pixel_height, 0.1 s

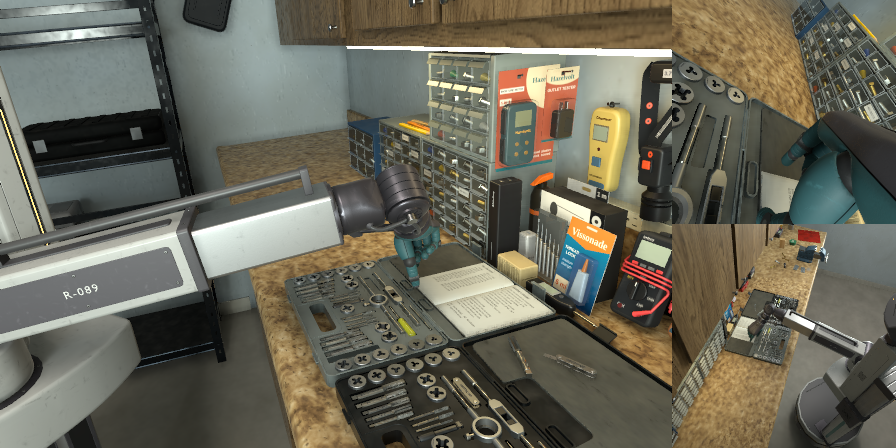R 108 421 783, 15 99 5, 15 -7 99, 28, tips 15 16 122, 15 80 123, 7 36 86, -9 32 78, -18 32 70. Camera 470, -3 37 93, 100 9 0

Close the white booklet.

R415274039500500500499t500500500i500499500m500500500r500500499l500500500
